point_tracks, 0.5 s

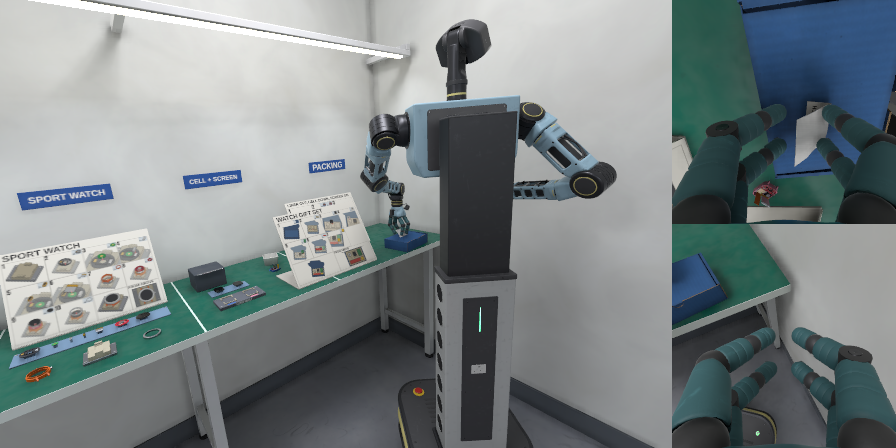R 650 -27 1435, -11 47 87, 98 -12 18, 14, tips 19 -15 131, 19 15 131, -19 15 131, -19 -15 131. L 322 38 1623, 8 97 23, 61 14 -78, 31, tips 19 41 130, 19 -6 130, -19 -5 130, -19 41 131. Base. Camera 506, -8 -97 -23
0: (490.2, 203.4, 1.330)
1: (472.7, 217.6, 1.432)
2: (479.3, 216.8, 1.438)
3: (0.019, -0.015, 0.131)
4: (0.019, 0.015, 0.131)
5: (-0.019, 0.015, 0.131)
6: (-0.019, -0.015, 0.131)
10: (396.1, 207.6, 1.595)
11: (400.6, 231.0, 1.603)
12: (393.2, 229.5, 1.643)
13: (0.019, 0.041, 0.130)
14: (0.019, -0.006, 0.130)
15: (-0.019, -0.005, 0.130)
16: (-0.019, 0.041, 0.131)
base: (0.000, 0.000, 0.000)

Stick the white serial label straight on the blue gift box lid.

0: (490.1, 203.4, 1.331)
1: (472.7, 217.6, 1.432)
2: (479.2, 216.8, 1.439)
4: (0.019, 0.015, 0.132)
10: (399.2, 200.1, 1.563)
11: (402.0, 224.1, 1.579)
12: (393.9, 221.6, 1.621)
13: (0.019, 0.044, 0.129)
14: (0.019, -0.009, 0.130)
15: (-0.019, -0.008, 0.130)
16: (-0.019, 0.044, 0.131)
